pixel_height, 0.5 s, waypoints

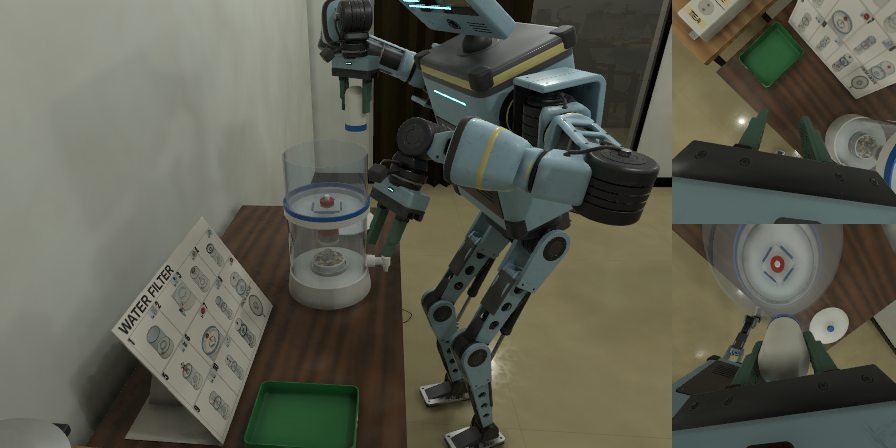R 41 282 1187, 0 100 1, -78 0 62, 53. L 71 447 780, -36 91 -19, -47 0 89, 44. Base. Camera 761, -1 46 89, 100 3 0

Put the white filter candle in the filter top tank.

R324123459500489500490 L379243314500500500500 B500500500
